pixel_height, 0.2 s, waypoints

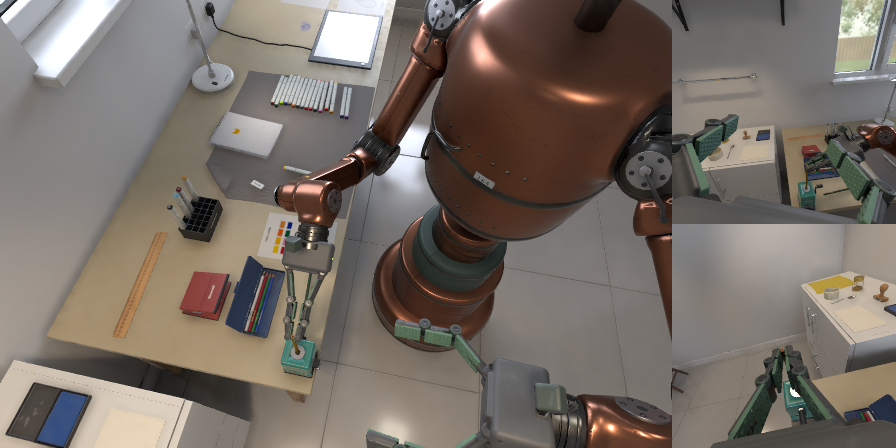R -80 784 209, -18 43 -89, -98 -1 20, 7. L 58 512 80, -95 18 27, 32 32 89, 138. Camera 1027, 0 87 50, 100 0 0

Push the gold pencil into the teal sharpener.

R294332226500500500493 L382375515
